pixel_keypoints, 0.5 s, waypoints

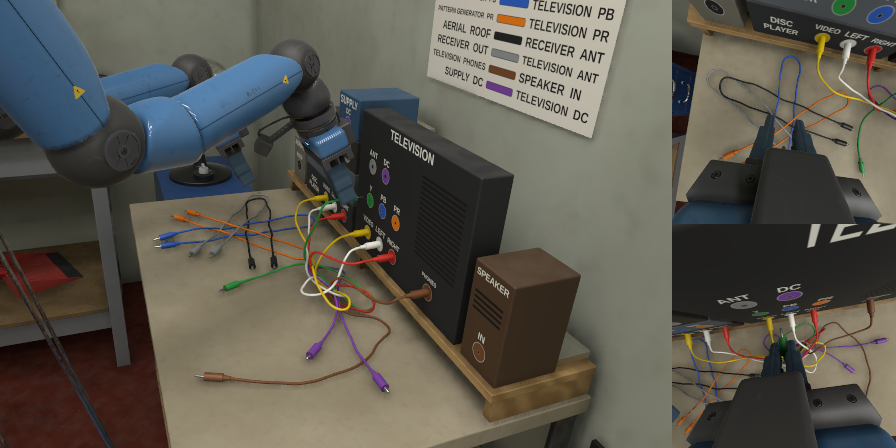R 13 -51 913, 33 78 54, 38 41 -83, 11. L -185 -99 1135, 35 77 54, 38 41 -83, 27. Base. Camera 1308, 5 -90 -43

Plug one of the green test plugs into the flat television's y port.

R483361516505451510510457520 L384353498412437493409425495 B500500500
